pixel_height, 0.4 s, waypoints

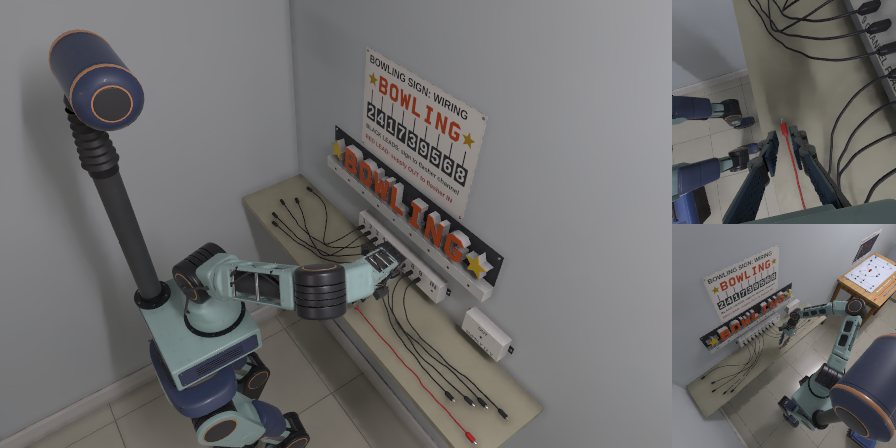R 73 1146 905, -20 93 30, 83 0 55, 22. Base. Camera 1205, 0 68 73, 100 -1 0

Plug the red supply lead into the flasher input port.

R355303023500498500500
